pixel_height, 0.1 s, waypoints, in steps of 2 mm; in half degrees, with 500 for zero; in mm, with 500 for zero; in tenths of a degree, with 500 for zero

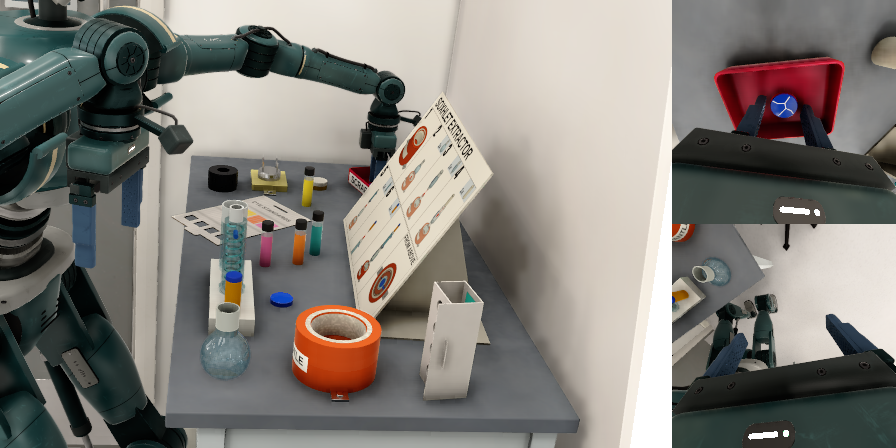R -214 431 926, -1 100 0, -19 -1 -98, 110. L 155 665 1829, 0 100 0, 10 0 -100, 49. Base. Camera 1539, 4 39 92, 99 -10 0

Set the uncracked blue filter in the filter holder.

R108234554501500499500 L378158463499499500500 B499500500
